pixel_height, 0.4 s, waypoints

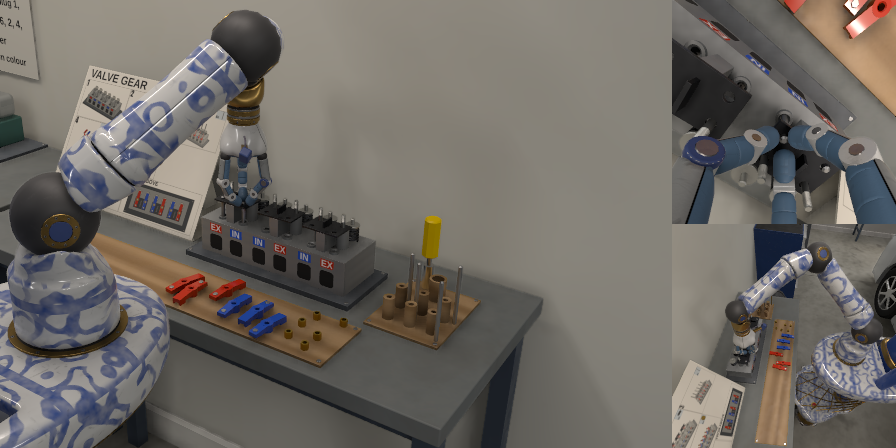R -152 607 1396, -1 100 -2, -93 0 37, 10, tips 0 -13 146, 11 6 147, -11 7 146. Base. Camera 737, 2 43 90, 100 -4 0

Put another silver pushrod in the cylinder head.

R243196130500500500510t500495500i504502500m495502501 B500500500
